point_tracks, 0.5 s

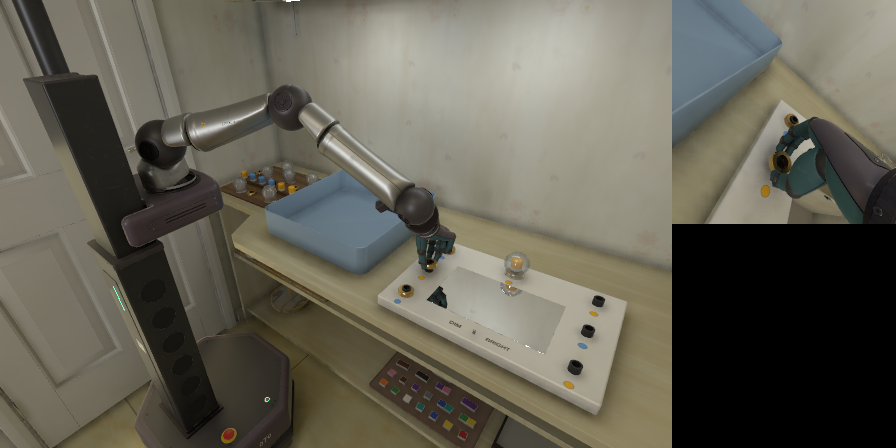R 237 93 917, 6 87 49, 65 -41 64, 28, tips 15 25 124, 24 67 125, 6 69 125, -10 43 56, -22 42 51. Base. Camera 606, -5 -87 -49
0: (431.1, 218.2, 0.858)
1: (423.0, 263.8, 0.902)
2: (432.2, 255.0, 0.932)
3: (0.015, 0.025, 0.124)
4: (0.024, 0.067, 0.125)
5: (0.006, 0.069, 0.125)
6: (-0.010, 0.043, 0.056)
7: (-0.022, 0.042, 0.051)
base: (0.000, 0.000, 0.000)

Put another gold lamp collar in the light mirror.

0: (430.8, 219.6, 0.857)
1: (424.0, 263.7, 0.905)
2: (430.4, 257.6, 0.926)
3: (0.016, 0.041, 0.120)
4: (0.023, 0.060, 0.123)
5: (0.006, 0.059, 0.122)
6: (-0.010, 0.044, 0.055)
7: (-0.021, 0.041, 0.051)
